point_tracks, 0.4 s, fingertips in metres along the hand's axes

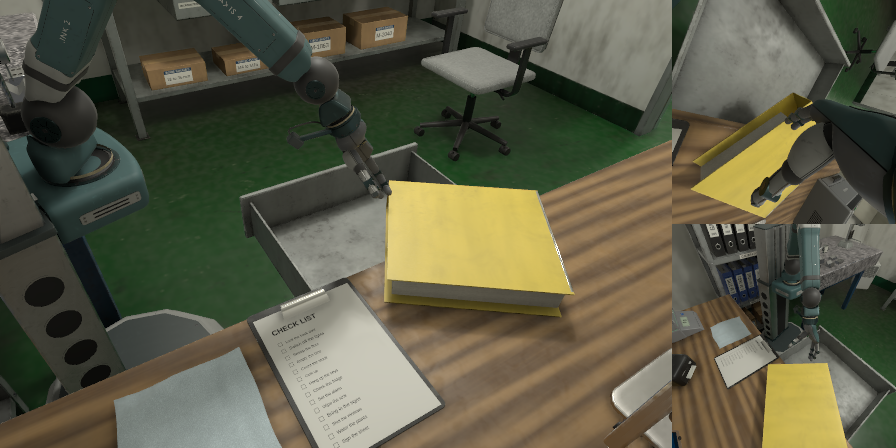R 81 -60 866, 50 87 -4, 21 -7 97, 96, tips 15 -16 122, 22 108 123, 4 109 124. Camera 826, 2 -76 -65
0: (346.3, 137.1, 0.871)
1: (373.8, 191.7, 0.809)
2: (381.2, 191.4, 0.923)
3 thumb: (0.015, -0.016, 0.122)
4 index: (0.022, 0.108, 0.123)
5 middle: (0.004, 0.109, 0.124)

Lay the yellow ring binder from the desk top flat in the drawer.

0: (326.0, 165.4, 0.911)
1: (382.0, 191.8, 0.853)
2: (368.2, 209.2, 0.964)
3 thumb: (0.015, -0.015, 0.122)
4 index: (0.022, 0.109, 0.123)
